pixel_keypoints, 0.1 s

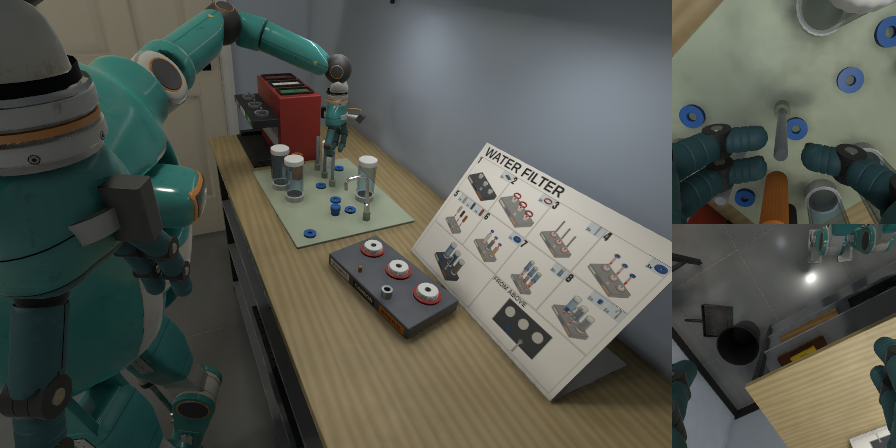R -142 87 255, -4 83 56, 4 -56 83, 126, tips 0 -75 146, 12 74 147, -12 74 147. L -5 -206 1120, -4 83 56, -33 52 -79, 22, tips 0 20 130, 12 -19 131, -12 -19 131. Base. Camera 571, 5 -83 -56

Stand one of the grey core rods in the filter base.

R223461500 L498343509494407509499398508t500500500i500500501m500500501
